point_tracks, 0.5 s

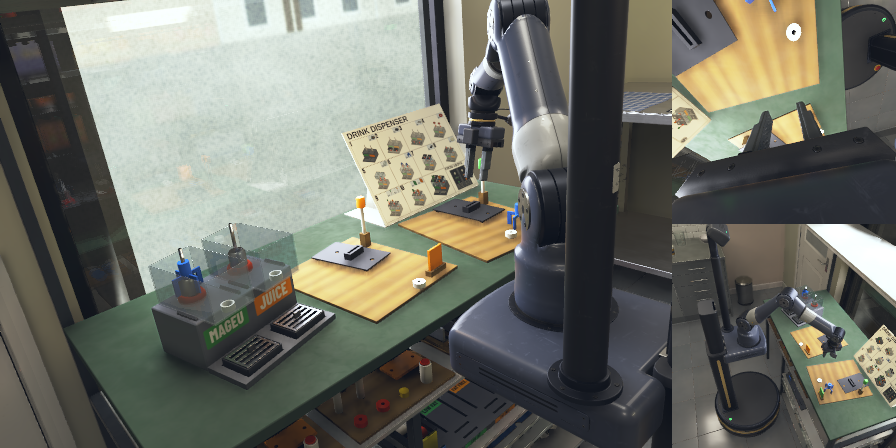R 350 -124 1360, -4 97 26, 54 24 -80, 37. Base. Camera 620, -13 -92 -37
0: (480.6, 124.7, 1.329)
1: (466.7, 171.4, 1.383)
2: (483.9, 175.2, 1.337)
base: (0.000, 0.000, 0.000)

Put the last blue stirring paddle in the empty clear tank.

0: (517.3, 128.9, 1.383)
1: (503.7, 173.5, 1.439)
2: (521.3, 177.3, 1.393)
